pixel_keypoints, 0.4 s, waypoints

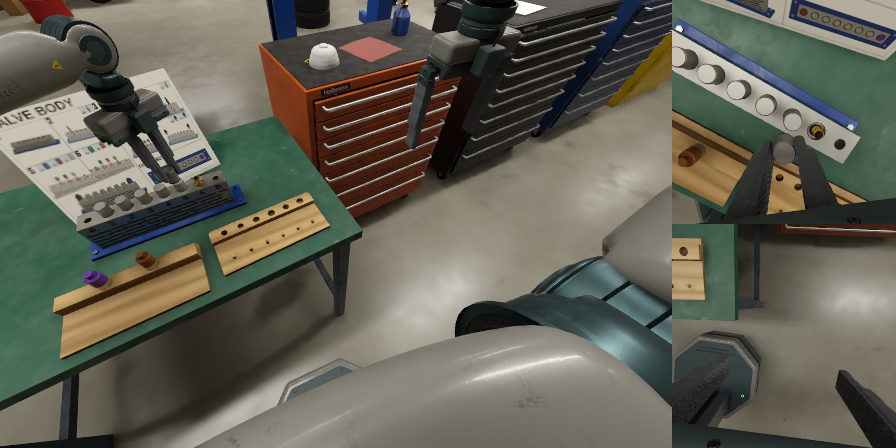R 211 -183 503, 0 60 80, 92 -31 23, 128. L -401 -124 602, 0 61 80, 39 -73 56, 26. Base. Camera 583, 0 -59 -80

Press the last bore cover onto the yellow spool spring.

R628264499572375499633350500 L329349578356409556351417581 B500500500
